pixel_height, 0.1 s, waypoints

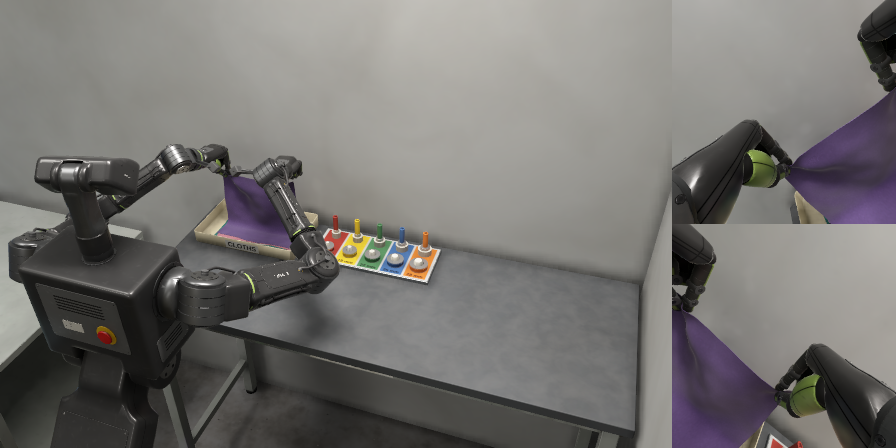R -187 980 1621, 9 91 40, 20 -41 89, 0, tips 12 36 124, 17 47 124, 7 45 63, -11 43 56, -22 42 51. L -368 979 1693, 21 91 37, -43 42 -80, 0, tips 10 -42 124, 17 -50 125, 7 -45 62, -10 -43 56, -22 -42 51. Base. Camera 1172, -3 57 82, 100 5 0

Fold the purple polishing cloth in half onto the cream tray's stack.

R287183185501499501501t505516495i503486495m500500500r500500500l501499501 L228172187500499501501t507485495i502515493m500500501r500500500l500500500 B500501500
